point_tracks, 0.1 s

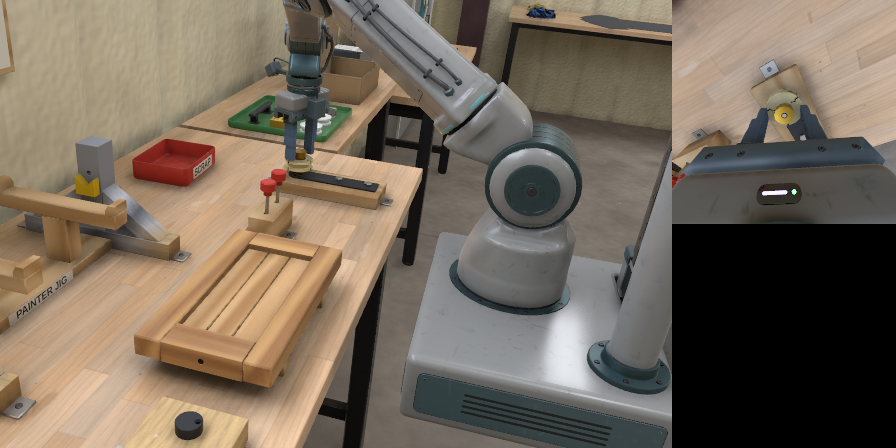R -72 -146 1285, -8 89 44, 61 -30 73, 46. Base. Camera 514, 8 -90 -44
0: (302.4, 90.3, 1.232)
1: (287.6, 153.4, 1.261)
2: (309.3, 146.1, 1.309)
base: (0.000, 0.000, 0.000)

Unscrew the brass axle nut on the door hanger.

0: (302.4, 90.3, 1.232)
1: (294.3, 151.2, 1.275)
2: (302.9, 148.3, 1.294)
